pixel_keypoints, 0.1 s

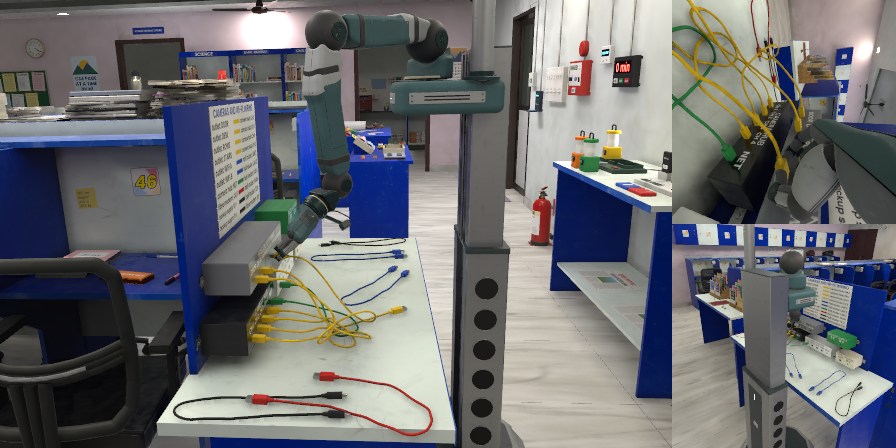R -140 80 1320, -65 71 27, -18 21 -96, 3, tips 18 34 106, 19 59 109, 6 45 63. Base. Camera 546, -3 -97 -24

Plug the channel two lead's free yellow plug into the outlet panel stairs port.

R472495502441547499440548504t502516492i503482489m500500500 B500500500
